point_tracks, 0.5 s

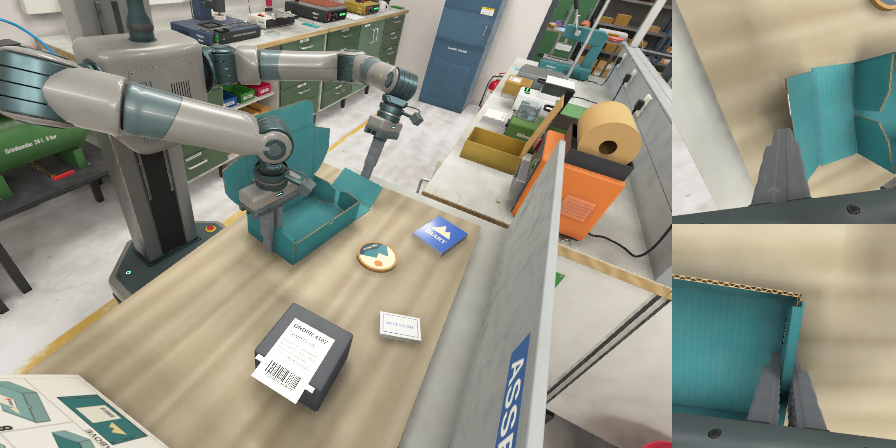R -147 45 791, -12 76 64, -63 43 -64, 8. L 87 -142 1005, -33 87 38, -54 15 -83, 0. Base. Camera 584, 12 -76 -64
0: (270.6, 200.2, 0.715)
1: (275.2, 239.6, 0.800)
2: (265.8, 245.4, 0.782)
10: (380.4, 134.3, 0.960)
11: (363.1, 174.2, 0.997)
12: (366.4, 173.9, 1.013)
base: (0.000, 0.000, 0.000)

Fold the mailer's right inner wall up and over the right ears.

0: (271.2, 206.2, 0.725)
1: (275.1, 244.2, 0.810)
2: (266.5, 249.7, 0.794)
10: (377.8, 142.9, 0.968)
11: (356.3, 180.6, 0.978)
12: (359.0, 181.8, 0.996)
base: (0.000, 0.000, -0.002)
